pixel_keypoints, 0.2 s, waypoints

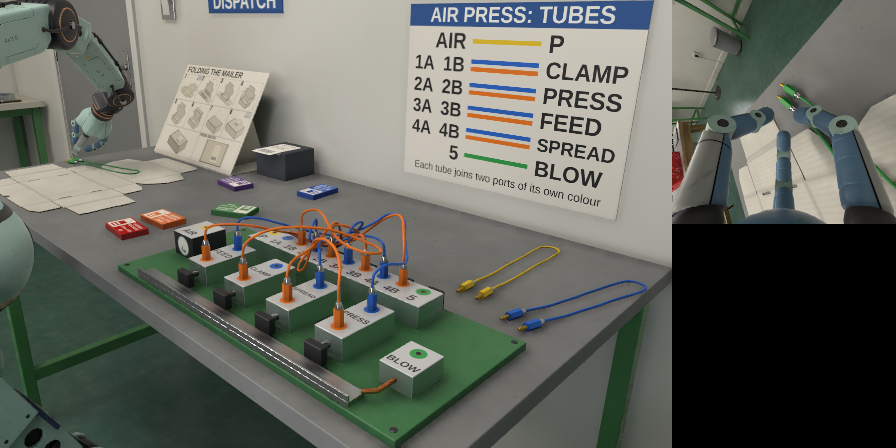R -741 -225 1691, -63 53 57, 60 80 -7, 26, tips 0 -22 147, 18 10 146, -18 10 147. Base. Camera 406, 0 -94 -34

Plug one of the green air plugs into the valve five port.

R257348505237377506247398505t500501500i500500500m500500500 B500500500
